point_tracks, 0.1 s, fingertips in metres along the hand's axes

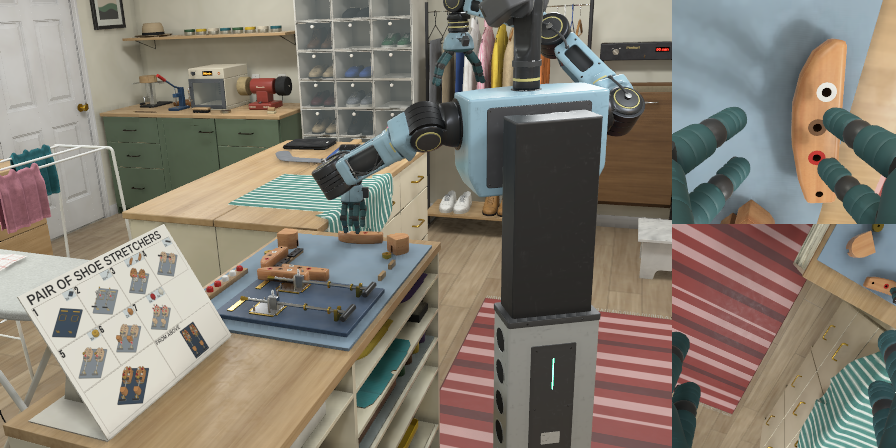R 356 -421 1979, 5 95 31, -99 8 -7, 112, tips 19 -66 131, 19 66 131, -19 66 131, -19 -66 131. L 56 6 2088, 5 95 30, 27 -30 91, 46, tips 19 31 131, 19 -31 131, -19 -31 131, -19 31 131. Base. Camera 1605, -5 -95 -31
0: (457.4, 35.9, 1.942)
1: (479.5, 77.1, 1.984)
2: (435.1, 80.0, 1.975)
3 thumb: (0.019, -0.066, 0.131)
4 index: (0.019, 0.066, 0.131)
5 middle: (-0.019, 0.066, 0.131)
6 ring: (-0.019, -0.066, 0.131)
10: (351.6, 187.0, 2.052)
11: (355.8, 221.6, 2.118)
12: (350.5, 228.1, 2.058)
13 thumb: (0.019, 0.031, 0.131)
14 index: (0.019, -0.031, 0.131)
15 middle: (-0.019, -0.031, 0.131)
16 ring: (-0.019, 0.031, 0.131)
base: (0.000, 0.000, 0.000)

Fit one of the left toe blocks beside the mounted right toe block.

0: (457.5, 35.9, 1.942)
1: (479.5, 77.1, 1.984)
2: (435.1, 80.0, 1.975)
10: (355.0, 184.5, 2.060)
11: (358.8, 219.0, 2.126)
12: (354.2, 225.5, 2.066)
